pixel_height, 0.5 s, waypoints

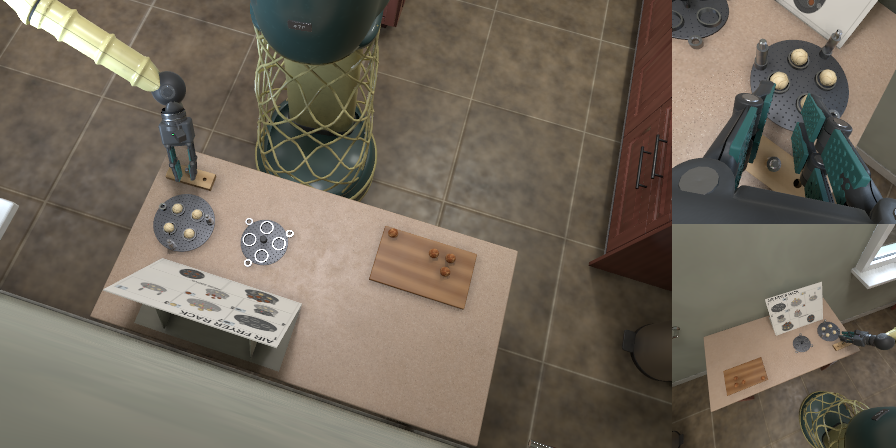R -374 1326 595, 8 72 -69, -99 0 -11, 29. Camera 1442, 3 95 32, 100 -3 0

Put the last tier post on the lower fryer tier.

R182163102496493499500
